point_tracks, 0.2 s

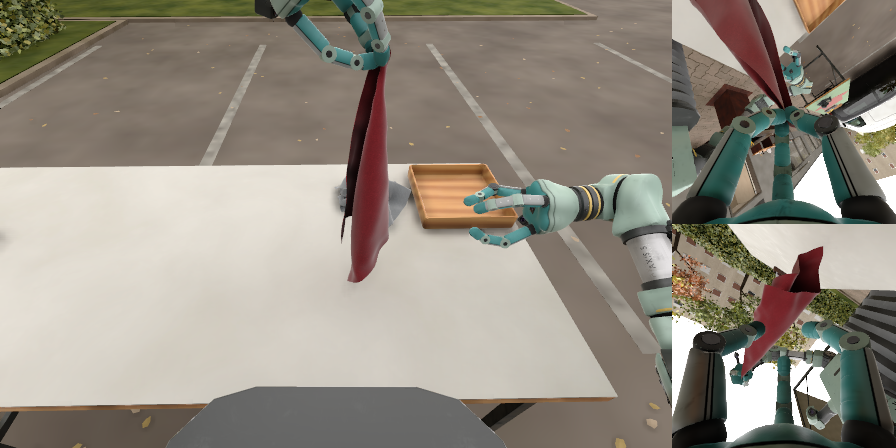R 248 -18 552, -99 10 14, -2 71 -70, 48, tips 0 -33 147, 27 16 146, -28 16 146. L 43 -200 369, 70 52 50, 13 -78 62, 0, tips 0 8 148, 4 -3 146, -6 -6 148. Base. Head 0 45. Camera 1397, 0 -70 -71
0: (550.5, 205.4, 0.536)
1: (471.1, 200.0, 0.576)
2: (482.6, 227.0, 0.528)
3: (0.000, -0.033, 0.147)
4: (0.027, 0.016, 0.146)
5: (-0.028, 0.016, 0.146)
10: (294.0, -43.7, 0.309)
11: (372.4, 48.8, 0.375)
12: (371.4, 56.4, 0.363)
13: (0.000, 0.008, 0.148)
14: (0.004, -0.003, 0.146)
15: (-0.006, -0.006, 0.148)
base: (0.000, 0.000, 0.000)
head: (0.002, 0.784)

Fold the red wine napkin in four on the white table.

0: (549.4, 209.1, 0.534)
1: (469.8, 201.3, 0.577)
2: (480.6, 229.7, 0.527)
3: (0.000, -0.034, 0.147)
4: (0.029, 0.017, 0.147)
5: (-0.030, 0.017, 0.147)
10: (294.3, -46.2, 0.309)
11: (373.8, 44.5, 0.377)
12: (368.6, 59.2, 0.361)
13: (0.000, -0.010, 0.138)
14: (-0.013, 0.007, 0.134)
15: (0.015, 0.008, 0.133)
head: (0.003, 0.784)
